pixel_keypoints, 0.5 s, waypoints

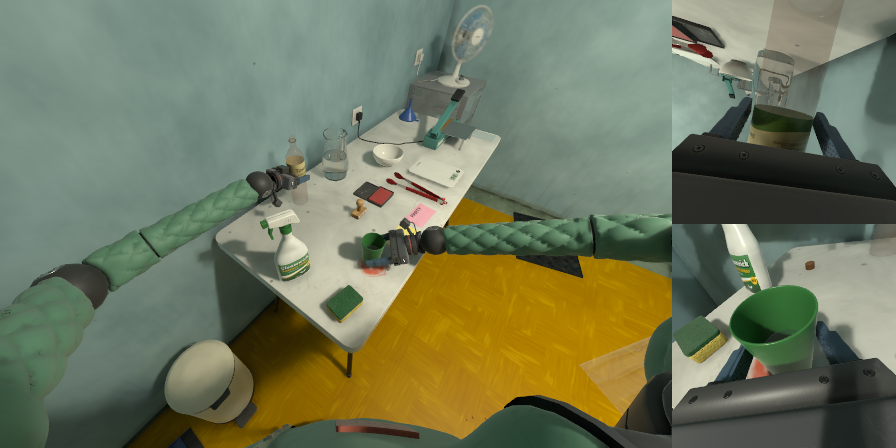R 110 92 828, -94 20 28, 5 -72 69, 80. L -151 -196 984, 48 -33 81, -86 -37 36, 82. Camera 710, 0 -69 -73

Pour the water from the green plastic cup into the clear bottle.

R568530501532556505531524496 L441433499452420497470429502
